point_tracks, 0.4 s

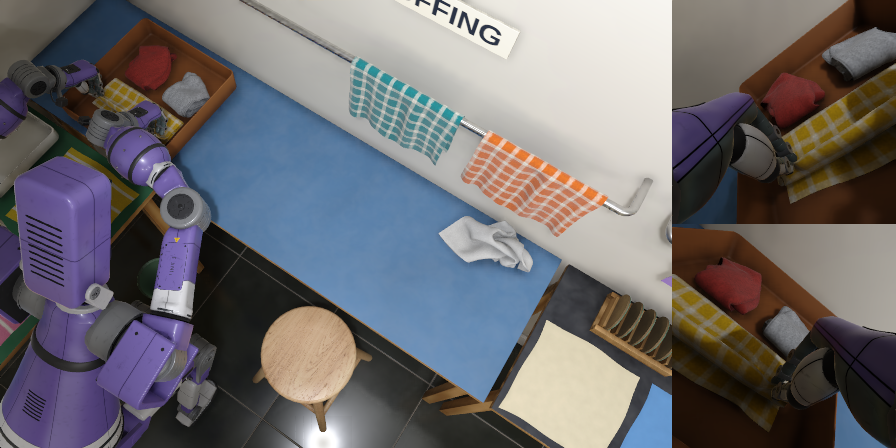R -496 -260 1469, 2 29 96, 47 -85 25, 0, tips 15 39 124, 21 50 126, 3 48 126, -12 47 121. L -662 -368 1508, 3 29 96, -56 80 -22, 0, tips 13 -42 124, 21 -49 125, 2 -50 127, -13 -47 122. Base. Camera 2126, 1 -35 -93
0: (135.8, 105.1, 1.354)
1: (150.3, 130.1, 1.467)
2: (154.3, 124.1, 1.472)
3: (0.015, 0.039, 0.124)
4: (0.021, 0.050, 0.126)
5: (0.003, 0.048, 0.126)
6: (-0.012, 0.047, 0.121)
10: (76.5, 66.8, 1.393)
11: (95.1, 93.7, 1.505)
12: (99.8, 88.4, 1.510)
13: (0.013, -0.042, 0.124)
14: (0.021, -0.049, 0.125)
15: (0.002, -0.050, 0.127)
16: (-0.013, -0.047, 0.122)
base: (0.000, 0.000, 0.000)

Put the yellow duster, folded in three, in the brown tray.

0: (135.3, 111.9, 1.369)
1: (147.8, 138.5, 1.478)
2: (152.2, 132.8, 1.485)
3: (0.020, 0.077, 0.103)
4: (0.018, 0.026, 0.113)
5: (0.006, 0.035, 0.118)
10: (76.8, 74.5, 1.408)
11: (93.1, 102.5, 1.518)
12: (98.1, 97.3, 1.524)
13: (0.021, -0.078, 0.103)
14: (0.018, -0.026, 0.113)
15: (0.006, -0.035, 0.118)
